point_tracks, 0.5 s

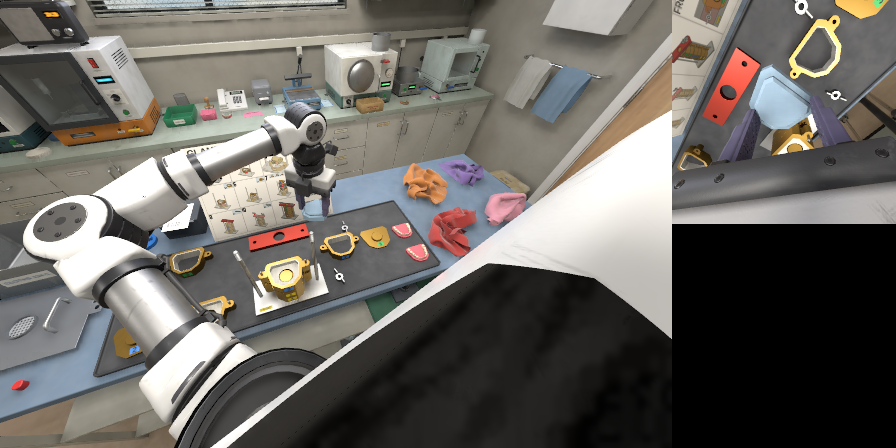R -60 -43 598, 0 66 75, 93 28 -24, 59. Base. Camera 611, 0 -66 -75
0: (308.8, 168.9, 0.508)
1: (299.4, 202.9, 0.608)
2: (326.1, 210.8, 0.588)
base: (0.000, 0.000, 0.000)

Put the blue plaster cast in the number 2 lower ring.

0: (294.2, 183.4, 0.469)
1: (286.1, 225.6, 0.550)
2: (314.6, 218.0, 0.567)
